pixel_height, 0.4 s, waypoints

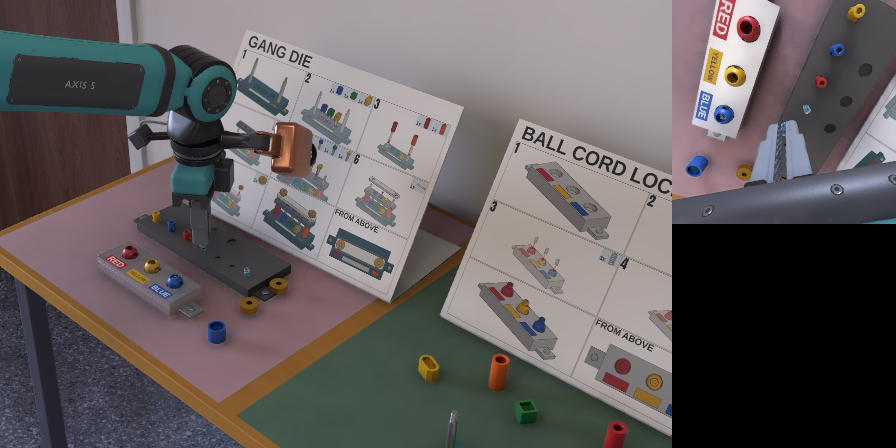R -159 774 1169, 0 100 0, 12 0 99, 6. Camera 837, 2 54 84, 100 -3 0

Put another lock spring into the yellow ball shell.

R153241066500457500500
